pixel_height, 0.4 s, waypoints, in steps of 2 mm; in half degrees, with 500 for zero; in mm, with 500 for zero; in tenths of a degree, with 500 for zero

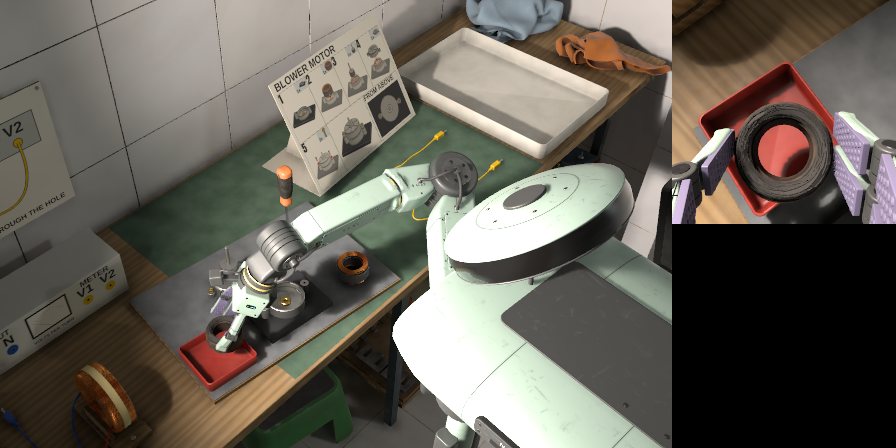R -215 1197 945, -49 87 -4, -9 0 100, 70. Base. Camera 2148, 0 70 72, 100 0 0

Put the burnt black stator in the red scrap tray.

R214335472500500500488 B500500500
